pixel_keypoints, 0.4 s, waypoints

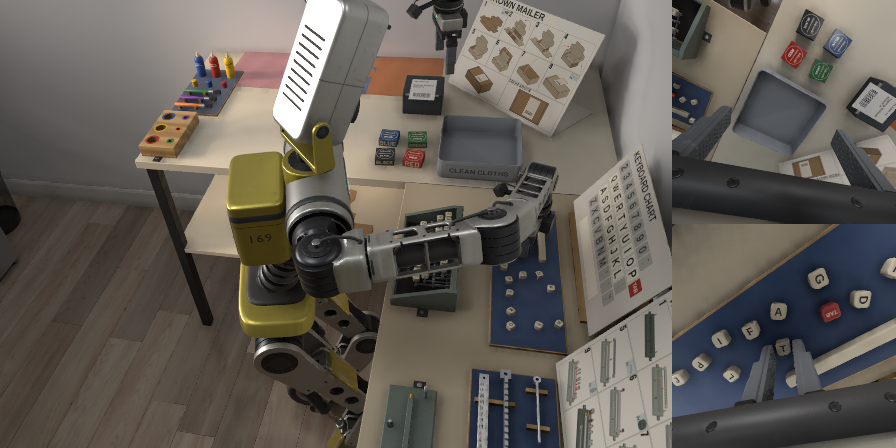R 437 56 1392, 7 72 69, 50 -62 60, 20. L 265 -408 1468, 7 72 69, -7 -68 73, 110. Base. Camera 1051, -7 -72 -69

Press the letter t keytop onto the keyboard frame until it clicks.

R695476498686537503688530494 L610179500 B500500500
